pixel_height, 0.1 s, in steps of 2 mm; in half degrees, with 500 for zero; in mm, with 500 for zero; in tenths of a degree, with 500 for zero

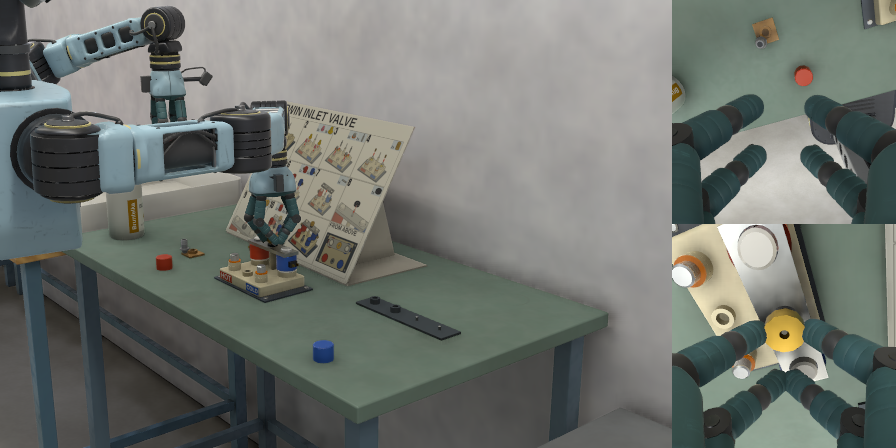R -118 485 1656, 2 100 -8, 94 0 34, 18, tips 18 -17 130, 19 17 130, -19 6 130, -19 -4 130. L -333 321 1803, 0 100 0, 35 0 -94, 24, tips 19 20 131, 19 -20 131, -19 -19 131, -19 19 131. Base. Camera 1354, 0 27 96, 100 1 0

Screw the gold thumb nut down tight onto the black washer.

R268235435499571500485t500512496i500480492m500481490r500520489 L169136517500500500501t500500501i500500500m500500500r500500500 B500500500
